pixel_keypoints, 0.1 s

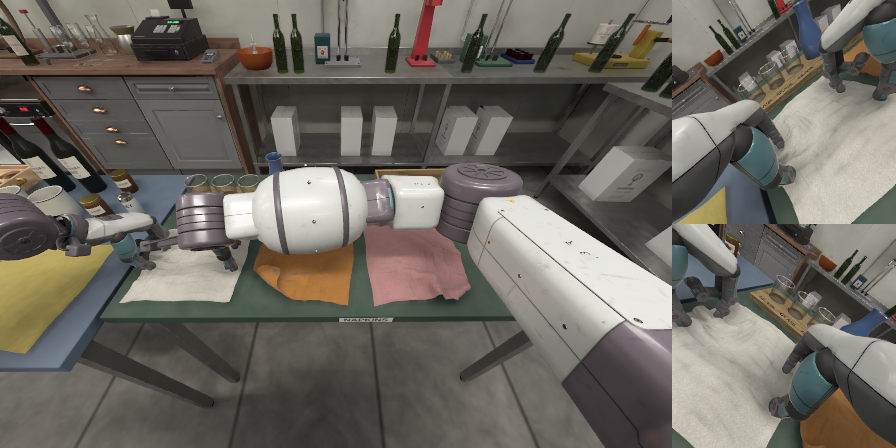R -263 73 616, -4 70 72, -23 -70 67, 32, tips 22 18 153, 22 88 156, 9 54 93. L -454 80 608, 4 70 71, -23 70 -67, 18, tips 22 -32 154, 22 -86 156, 8 -54 93. Base. Head 0 46. Camera 1333, 0 -70 -72

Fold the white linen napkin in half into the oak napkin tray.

R384493506398553509398532500t498500500i501491499m500500500 L291497508319552516325542496t499495499i501508499m500500501 B500500500
